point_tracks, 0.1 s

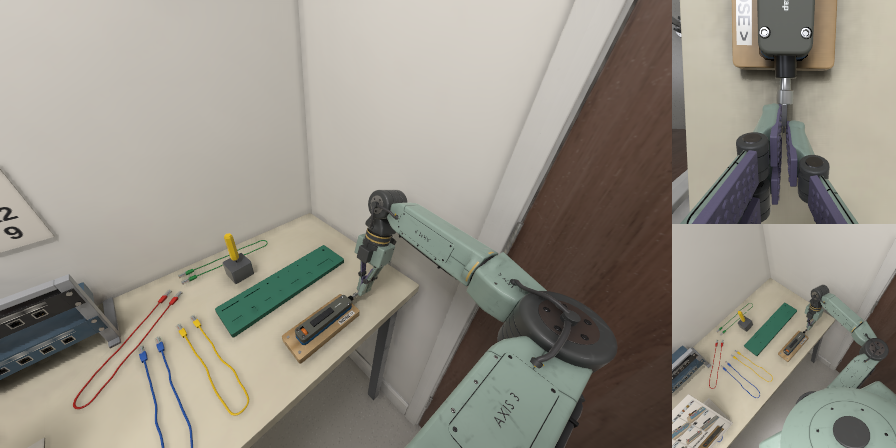R 76 172 682, -19 89 41, -67 -42 61, 3. Base. Camera 567, 0 -82 -57
0: (373.2, 248.4, 0.633)
1: (365.4, 287.8, 0.675)
2: (359.3, 283.1, 0.689)
base: (0.000, 0.000, 0.000)

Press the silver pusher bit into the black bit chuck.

0: (372.9, 248.7, 0.633)
1: (364.6, 287.8, 0.675)
2: (359.2, 283.6, 0.688)
